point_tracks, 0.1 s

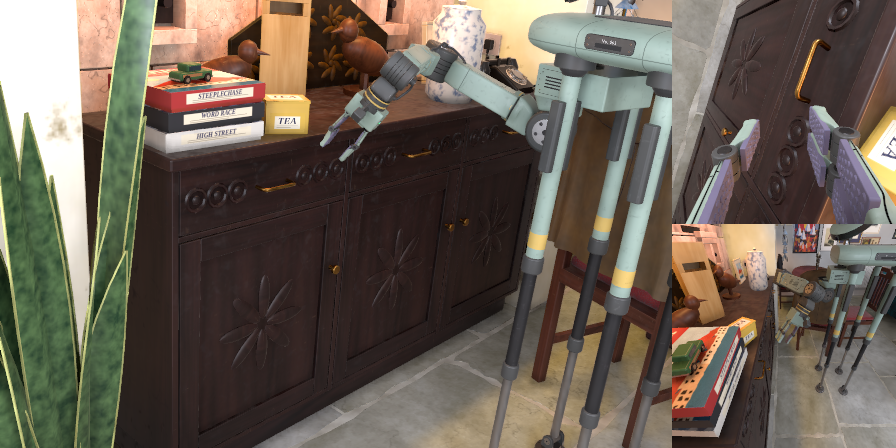R 3 -190 1770, -58 66 48, -73 -68 4, 45. Camera 642, 8 -93 -36
0: (365.6, 109.8, 1.712)
1: (345.7, 154.4, 1.768)
2: (326.5, 136.6, 1.771)

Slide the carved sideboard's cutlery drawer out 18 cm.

0: (348.9, 126.7, 1.710)
1: (325.5, 168.2, 1.768)
2: (309.5, 148.0, 1.776)
